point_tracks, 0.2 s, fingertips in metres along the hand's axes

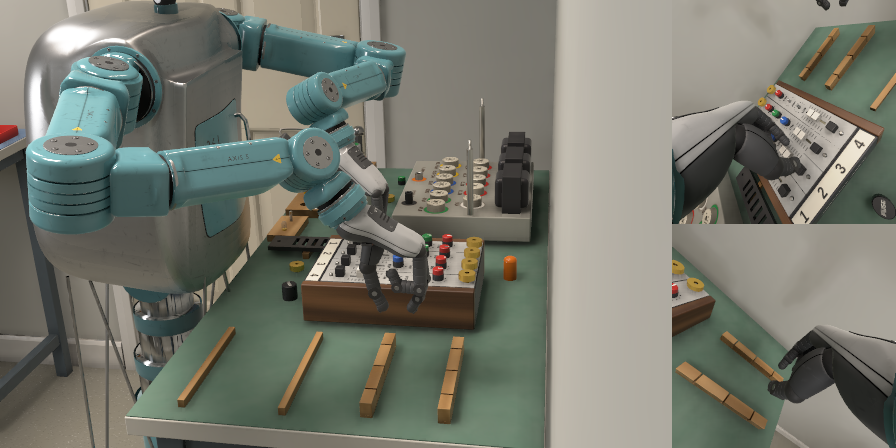R 79 101 1151, 6 93 36, 97 3 -23, 12, tips 15 28 124, 15 66 125, 6 44 75. L 36 10 1437, -8 90 42, -89 -26 38, 12, tips 15 -27 124, 15 -66 125, 7 -43 74. Base. Camera 643, -6 -93 -36
0: (392.8, 214.5, 1.108)
1: (384.0, 300.8, 1.154)
2: (408.6, 302.0, 1.147)
3 thumb: (0.015, 0.028, 0.124)
4 index: (0.015, 0.066, 0.125)
5 middle: (0.006, 0.044, 0.075)
10: (364.2, 160.0, 1.387)
11: (348.1, 226.8, 1.443)
12: (366.0, 232.0, 1.431)
13 thumb: (0.015, -0.027, 0.124)
14 index: (0.015, -0.066, 0.125)
15 middle: (0.007, -0.043, 0.074)
base: (0.000, 0.000, 0.000)

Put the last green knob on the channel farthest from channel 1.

0: (392.9, 214.6, 1.108)
1: (384.1, 300.9, 1.154)
2: (408.5, 302.1, 1.147)
10: (367.9, 149.8, 1.436)
11: (354.0, 213.7, 1.498)
12: (371.0, 220.0, 1.480)
13 thumb: (0.015, -0.026, 0.124)
14 index: (0.015, -0.068, 0.125)
15 middle: (0.006, -0.043, 0.074)
